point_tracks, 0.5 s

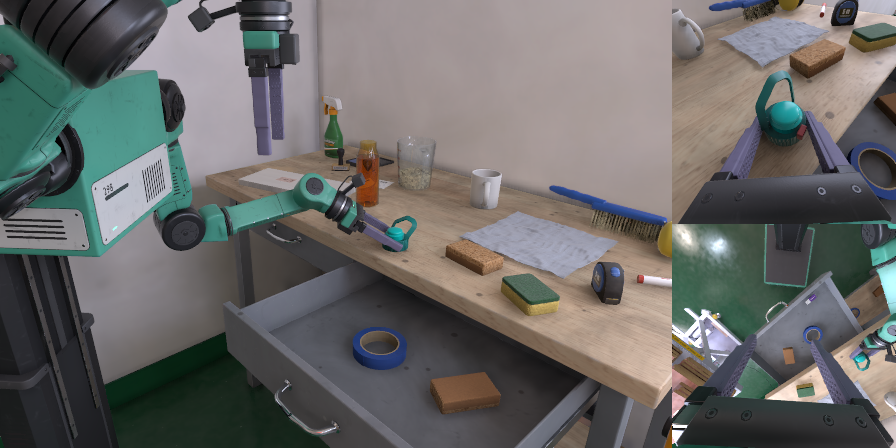R -89 -119 675, 1 92 39, 9 -39 92, 80. L 137 37 1136, 85 48 19, -1 39 -92, 59. Camera 648, -1 -92 -39
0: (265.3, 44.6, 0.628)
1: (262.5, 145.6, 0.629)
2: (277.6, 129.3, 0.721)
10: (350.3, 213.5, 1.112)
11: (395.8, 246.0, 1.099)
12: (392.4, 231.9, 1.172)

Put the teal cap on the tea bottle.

0: (265.1, 44.6, 0.628)
1: (262.5, 145.6, 0.629)
2: (277.6, 129.3, 0.721)
10: (349.7, 204.1, 1.106)
11: (395.2, 235.7, 1.097)
12: (392.2, 223.8, 1.161)
